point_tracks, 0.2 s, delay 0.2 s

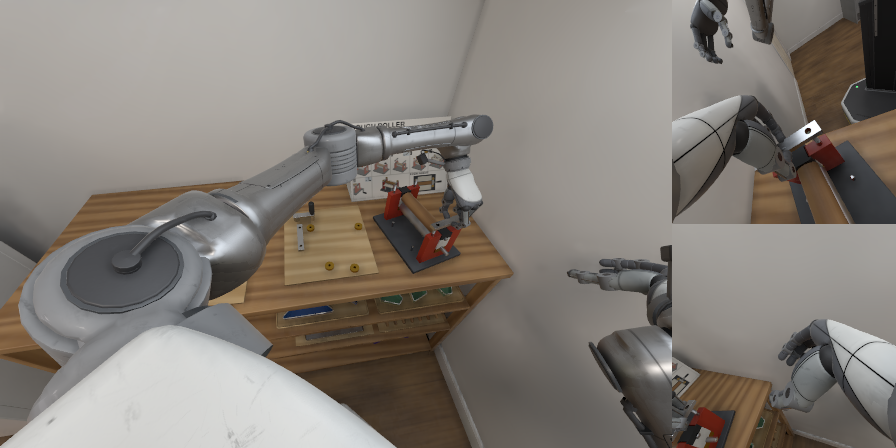R 465 84 441, -11 -3 99, 99 -11 11, 50, tips 13 18 134, 25 84 135, 6 84 136, -11 84 132. L 325 -8 699, 0 68 73, -39 -67 63, 4, tips 17 -37 122, 18 -67 123, 7 -48 68, -11 -47 60. Base. Head 36 47. Camera 689, 0 -68 -73
0: (698.9, 290.1, 0.322)
1: (576.2, 272.2, 0.438)
2: (610.1, 267.3, 0.445)
3: (0.013, 0.018, 0.134)
4: (0.025, 0.084, 0.135)
5: (0.006, 0.084, 0.136)
6: (-0.011, 0.084, 0.132)
10: (465.1, 187.2, 0.611)
11: (446.0, 217.5, 0.707)
12: (451.8, 223.2, 0.692)
13: (0.017, -0.037, 0.122)
14: (0.018, -0.067, 0.123)
15: (0.007, -0.048, 0.068)
16: (-0.011, -0.047, 0.060)
base: (0.000, 0.000, 0.000)
head: (0.630, 0.819)

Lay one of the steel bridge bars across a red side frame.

0: (699.0, 290.1, 0.322)
1: (576.2, 272.1, 0.438)
2: (610.1, 267.2, 0.445)
4: (0.025, 0.083, 0.136)
10: (464.4, 188.9, 0.616)
11: (445.5, 219.0, 0.711)
12: (450.2, 223.8, 0.698)
13: (0.020, -0.069, 0.104)
14: (0.025, -0.037, 0.103)
15: (0.007, -0.047, 0.068)
16: (-0.011, -0.046, 0.060)
head: (0.628, 0.819)
